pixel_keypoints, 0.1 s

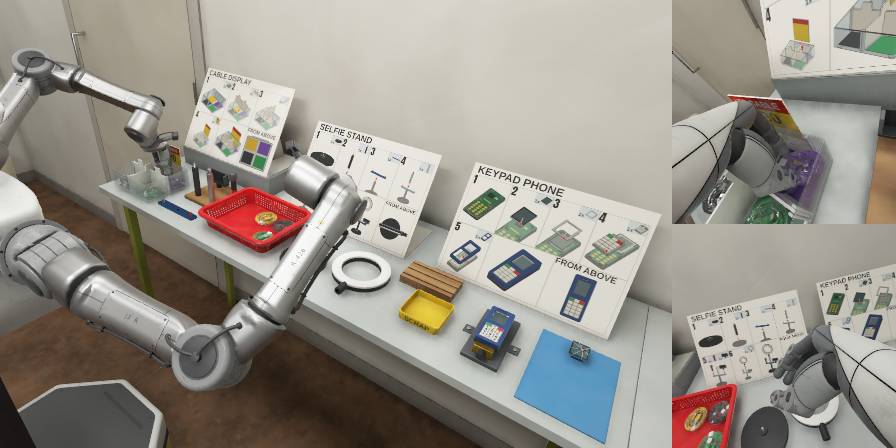R -28 -57 989, -36 26 89, 88 -20 42, 16, tips 16 35 134, 26 67 135, 7 67 135, -11 43 71. L -565 -172 1491, 8 84 54, 24 51 -83, 11, tips 15 -31 134, 17 -70 135, 6 -47 80, -11 -44 71. Base. Camera 705, 5 -85 -52

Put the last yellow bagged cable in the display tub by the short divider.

R507433500480463501493459498t500500500i500499500r500500500 L322361487332415485334407491t499507500i499493500m500500500r500500500 B500500500
